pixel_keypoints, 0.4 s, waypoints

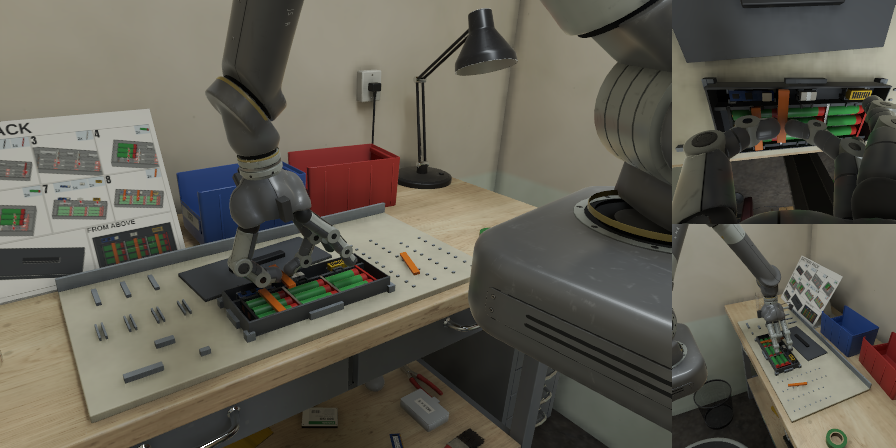R -81 80 778, 13 87 47, 84 -35 42, 4, tips 0 -17 159, 30 103 172, 0 11 161, -30 103 172. Base. Camera 436, 1 -92 -39

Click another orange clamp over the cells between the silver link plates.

R465484503473588504484580501t500503498i500500500m500493497r500500500 B500500500
